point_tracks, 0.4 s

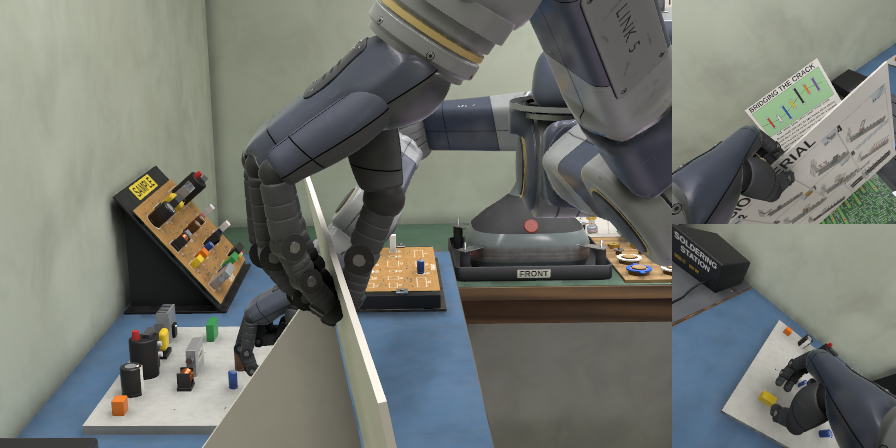R -79 192 1281, -2 97 23, -100 -3 7, 24, tips 15 27 124, 24 66 126, 6 66 125, -10 40 66, -21 39 60. L 0 34 541, 9 95 30, 99 -7 -9, 0, tips 16 -39 124, 21 -52 125, 4 -50 124, -13 -48 122, -28 -50 109. Base. Camera 531, -3 -97 -22
0: (274.0, 282.7, 1.254)
1: (290.8, 372.4, 1.280)
2: (256.9, 370.8, 1.283)
3: (0.015, 0.027, 0.124)
4: (0.024, 0.066, 0.126)
5: (0.006, 0.066, 0.125)
6: (-0.010, 0.040, 0.066)
7: (-0.021, 0.039, 0.060)
10: (312.8, 66.2, 0.505)
11: (352.5, 283.8, 0.540)
12: (316.1, 286.1, 0.542)
13: (0.016, -0.039, 0.124)
14: (0.021, -0.052, 0.125)
15: (0.004, -0.050, 0.124)
16: (-0.013, -0.048, 0.122)
17: (-0.028, -0.050, 0.109)
base: (0.000, 0.000, 0.000)

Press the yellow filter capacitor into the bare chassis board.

0: (272.8, 289.6, 1.251)
1: (289.5, 379.4, 1.277)
2: (255.4, 378.0, 1.279)
6: (-0.010, 0.040, 0.065)
10: (312.6, 63.8, 0.505)
11: (352.2, 281.6, 0.540)
12: (315.9, 283.9, 0.542)
13: (0.018, -0.073, 0.105)
14: (0.019, -0.028, 0.111)
15: (0.005, -0.041, 0.119)
16: (-0.011, -0.044, 0.120)
